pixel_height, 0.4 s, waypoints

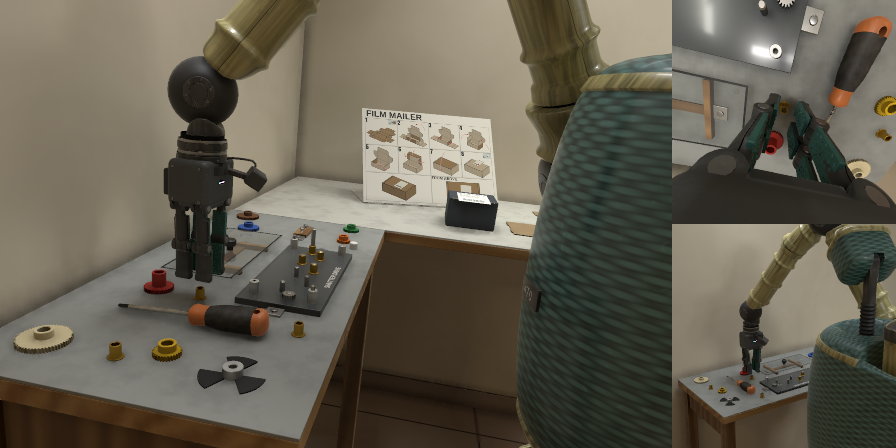R -168 240 652, 0 100 0, -26 0 -96, 22. Base. Camera 293, 2 25 97, 100 -9 0

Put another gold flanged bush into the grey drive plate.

R199281025500500500500 B500500500
